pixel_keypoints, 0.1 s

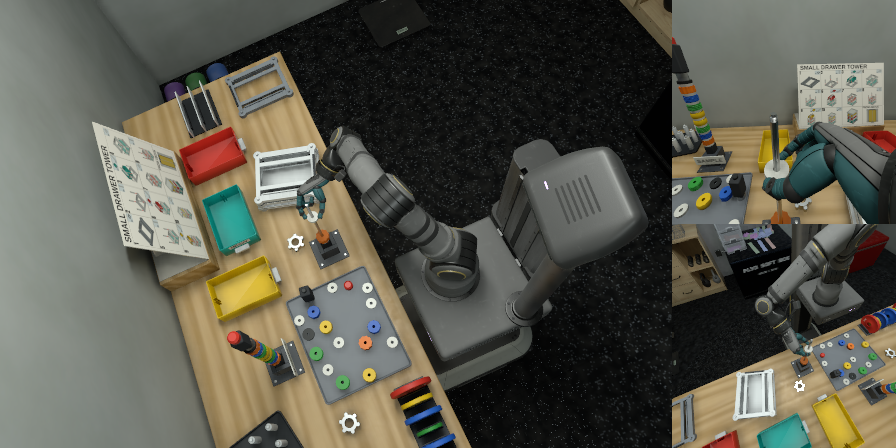R -63 -24 1394, 10 92 38, -99 4 16, 16, tips 14 19 104, 13 59 105, 6 37 57. Base. Camera 2268, -16 -37 -92

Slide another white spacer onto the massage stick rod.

R475436538483497538476498536t500504499i500496499m500500500 B500500500
